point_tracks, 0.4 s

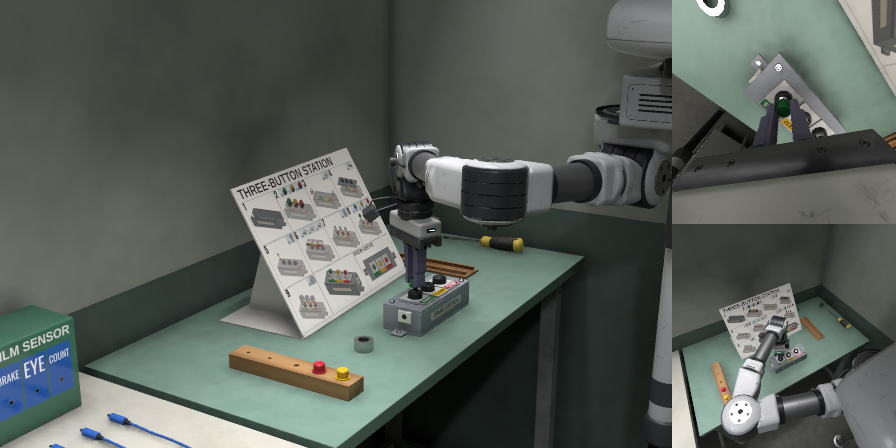R 147 100 1749, 3 96 28, -43 -24 87, 18. Camera 675, -1 -96 -28
0: (414.0, 214.8, 1.716)
1: (419.4, 280.0, 1.733)
2: (409.1, 274.1, 1.766)

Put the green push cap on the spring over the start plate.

0: (414.1, 216.7, 1.717)
1: (418.9, 281.6, 1.735)
2: (409.7, 276.3, 1.765)
